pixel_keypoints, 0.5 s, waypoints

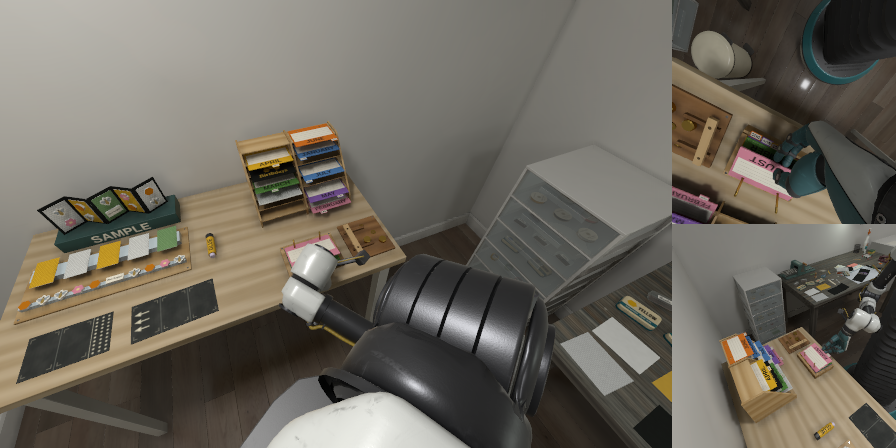R -49 103 770, -18 -36 91, 11 91 39, 8, tips 15 34 124, 24 57 125, 6 58 125, -11 43 57, -22 42 52. Base. Head -55 48. Camera 710, 0 -67 -74

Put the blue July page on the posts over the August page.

R485552492480510492482528496t500499500i500503500m500502500r500499507l501497507 B500500500
